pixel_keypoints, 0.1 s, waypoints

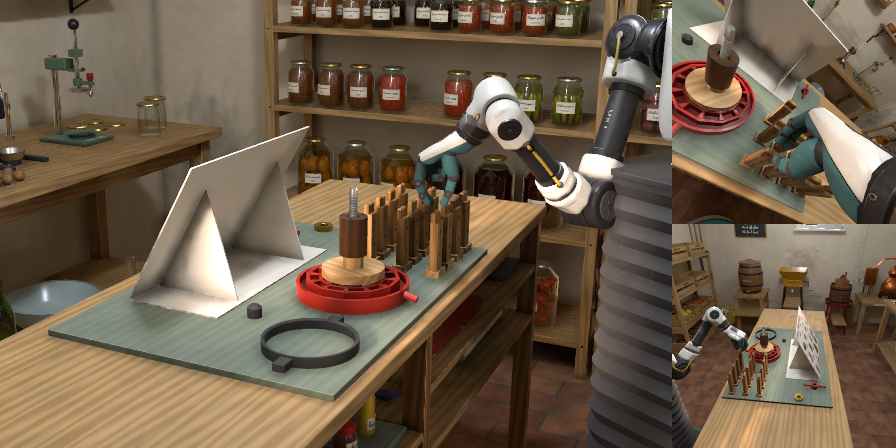R 194 -48 1787, 0 96 29, -90 -13 42, 16, tips 15 32 125, 24 62 125, 6 62 125, -10 40 66, -21 39 59. Base. Camera 639, 0 -96 -29

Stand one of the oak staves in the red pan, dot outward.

R599384503604476503590473502t500500499i500500500m500500500r500500500l500500499 B500500500
